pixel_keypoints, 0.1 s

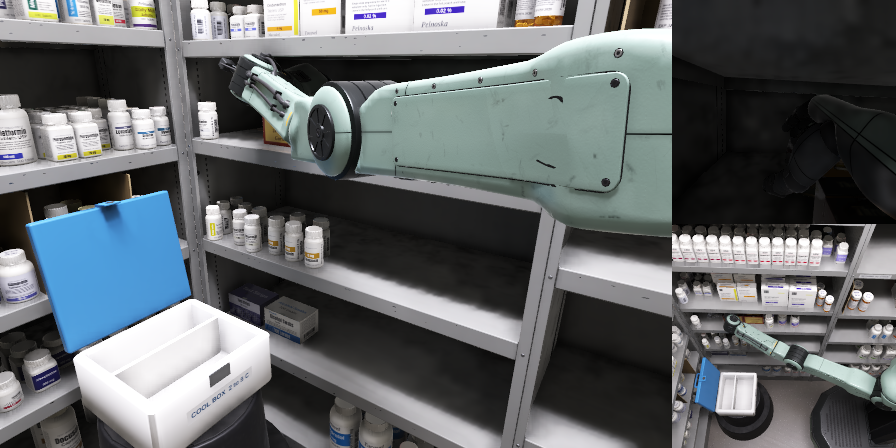R -81 -264 994, -6 32 95, 69 -67 27, 85, tips 20 4 148, 27 108 150, 5 108 150, -16 109 145. Camera 936, 1 -94 -34

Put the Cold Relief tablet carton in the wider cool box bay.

R457276493441349494477304494t500500500m500500500r500500500
